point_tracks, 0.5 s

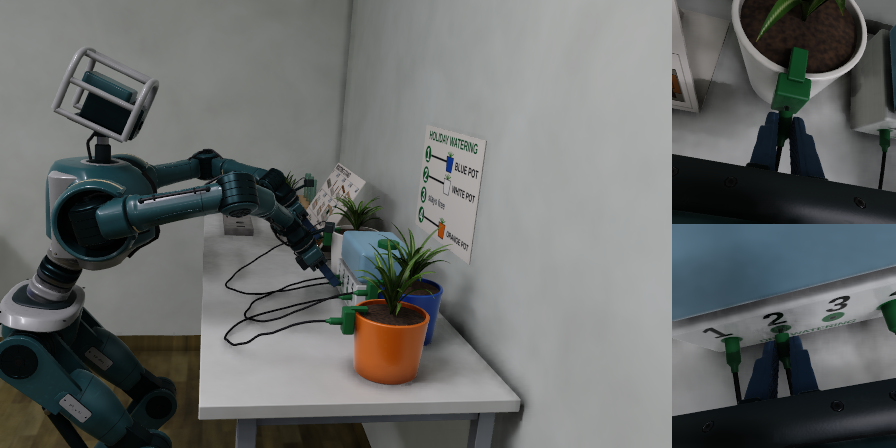R -7 153 1720, 58 75 31, 18 24 -95, 13. L -62 31 1920, 60 75 28, 18 22 -96, 13. Base. Camera 584, 8 -97 -23
0: (306.1, 246.5, 1.683)
1: (331.4, 277.3, 1.735)
2: (333.6, 281.3, 1.704)
10: (290.0, 203.1, 1.886)
11: (315.3, 234.5, 1.904)
12: (313.6, 231.9, 1.936)
base: (0.000, 0.000, 0.000)

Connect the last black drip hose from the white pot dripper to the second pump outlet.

0: (310.7, 246.8, 1.685)
1: (336.5, 278.2, 1.732)
2: (337.9, 280.6, 1.712)
10: (293.7, 203.4, 1.887)
11: (318.7, 234.2, 1.912)
12: (317.7, 232.6, 1.931)
